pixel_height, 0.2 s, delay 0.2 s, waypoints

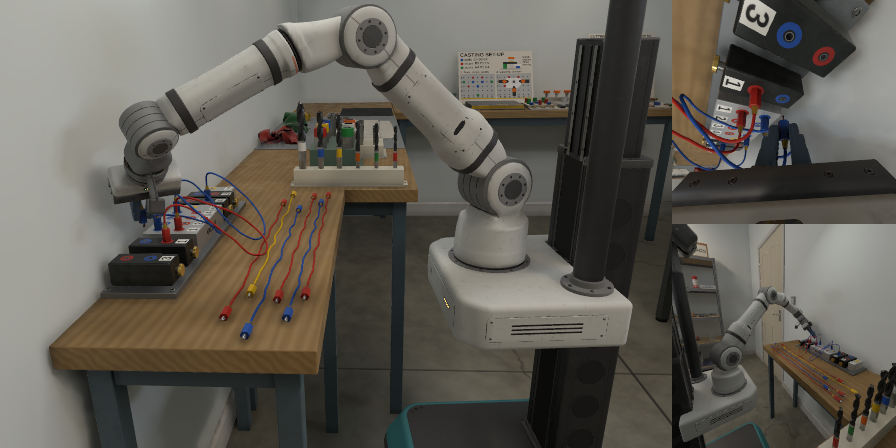R -363 296 939, -34 76 56, -85 0 -52, 13. Base. Camera 411, -1 33 94, 100 2 0

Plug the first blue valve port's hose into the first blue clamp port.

R143215107500500500487 B500500500
